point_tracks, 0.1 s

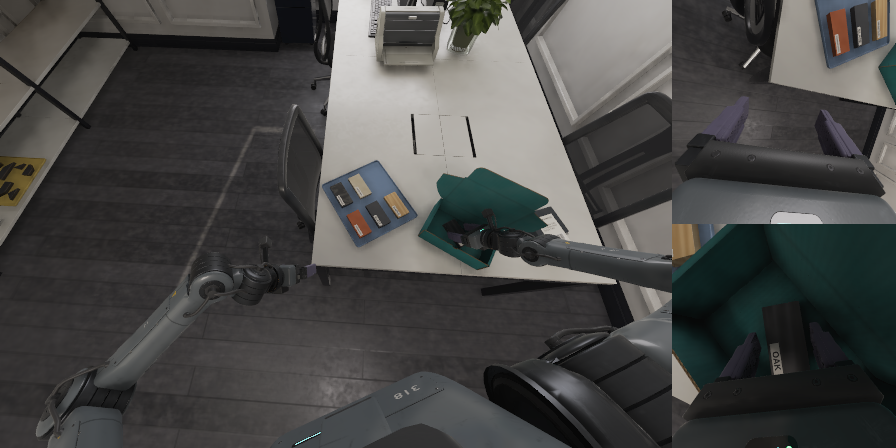R 480 29 873, -25 -14 96, 89 -42 17, 70. L -118 136 679, 31 3 95, 95 -6 -31, 94. Base. Camera 855, 0 -37 -93
0: (485.6, 236.6, 0.758)
1: (448.9, 235.3, 0.865)
2: (467.4, 225.5, 0.880)
10: (273.4, 275.5, 0.565)
11: (313.4, 267.9, 0.662)
12: (279.8, 268.0, 0.697)
base: (0.000, 0.000, 0.000)

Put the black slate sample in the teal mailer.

0: (491.9, 233.0, 0.727)
1: (452.6, 232.4, 0.835)
2: (472.5, 221.9, 0.850)
10: (273.6, 275.2, 0.565)
11: (313.6, 267.7, 0.662)
12: (280.0, 267.7, 0.697)
